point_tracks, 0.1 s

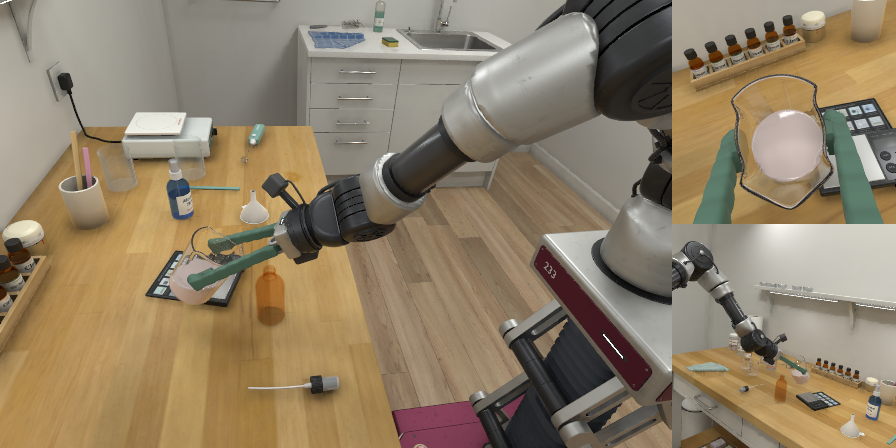R -195 59 643, -89 30 33, 10 -58 81, 69. Camera 567, 6 -81 -59
0: (274.0, 238.3, 0.602)
1: (197.6, 281.1, 0.607)
2: (217.8, 243.1, 0.678)

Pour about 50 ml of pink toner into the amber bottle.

0: (282.9, 240.8, 0.611)
1: (203.6, 273.6, 0.614)
2: (222.1, 239.9, 0.678)
